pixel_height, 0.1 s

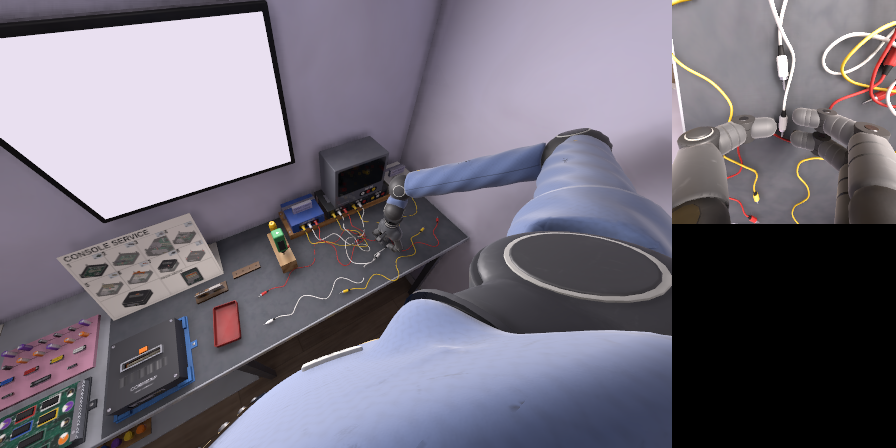R 239 900 580, 8 99 6, -65 0 76, 17, tips 0 -21 158, 15 19 160, -15 19 160. Base. Head -29 52. Camera 927, 0 79 62, 100 0 0

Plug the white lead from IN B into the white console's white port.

R386244023500500500499t500500501i500501500m500500500 B500500500 E499500
